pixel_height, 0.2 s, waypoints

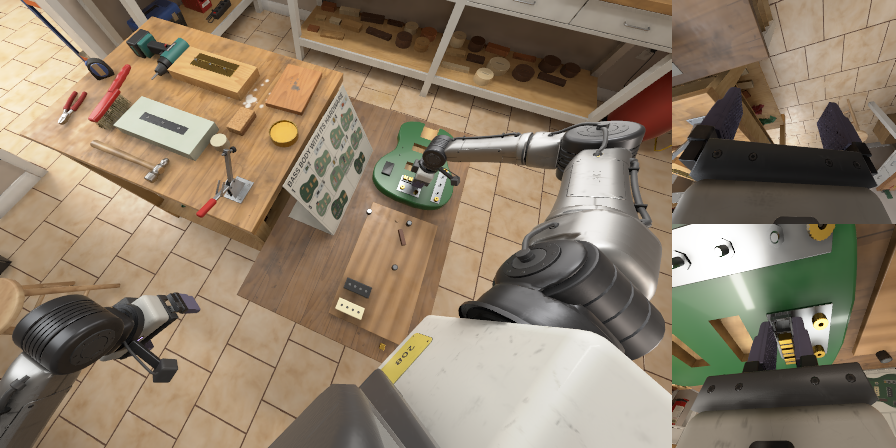R 314 742 444, 0 100 0, -41 0 -91, 23. L -338 492 -31, 0 100 0, -75 0 -66, 94. Base. Camera 807, 0 94 34, 100 0 0

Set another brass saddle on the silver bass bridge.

R418180064500500500507 L167322315 B500500500
